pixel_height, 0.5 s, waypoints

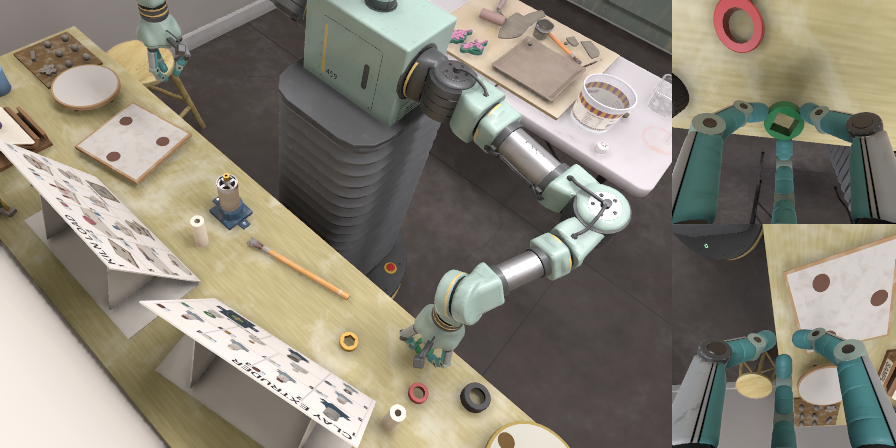R -327 794 948, 0 100 0, -98 0 -22, 20, tips 0 -18 146, 16 9 147, -16 9 147. L 284 950 345, 0 100 0, -100 0 9, 35, tips 0 26 146, 22 -13 146, -22 -12 146. Base. Camera 989, 8 83 56, 99 -10 0

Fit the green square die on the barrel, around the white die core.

R167070194500500500501t500500500i500499500m501501500 L398311094500511500485t500494498i492505497m508504497 B500500500
